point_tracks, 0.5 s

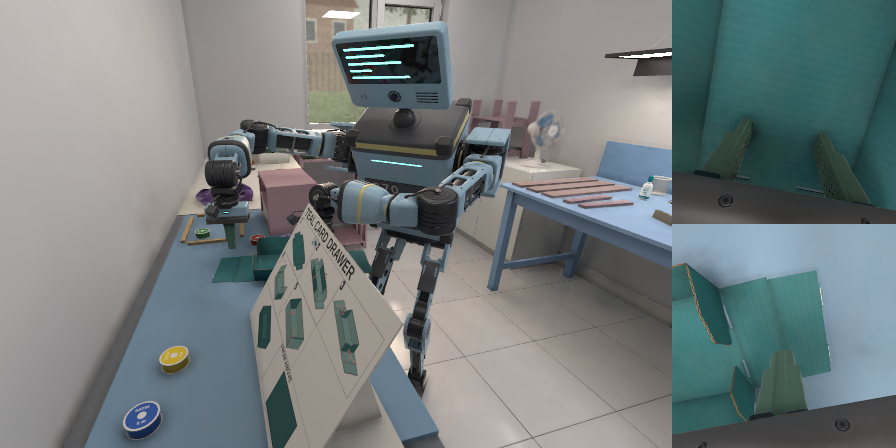R -299 58 944, 1 92 39, -99 6 -12, 0. L -70 111 997, -19 92 35, -13 -38 92, 60. Base. Camera 509, 1 -92 -38
0: (225.7, 203.8, 0.897)
1: (234.9, 242.8, 0.945)
2: (227.8, 243.2, 0.942)
10: (318.6, 223.2, 0.955)
11: (311.1, 253.2, 1.033)
12: (312.8, 265.7, 0.960)
base: (0.000, 0.000, 0.000)

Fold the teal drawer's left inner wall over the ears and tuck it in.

0: (201.9, 216.4, 0.911)
1: (212.1, 254.2, 0.959)
2: (205.1, 254.6, 0.956)
10: (318.7, 227.7, 0.958)
11: (311.5, 257.0, 1.038)
12: (313.1, 270.0, 0.965)
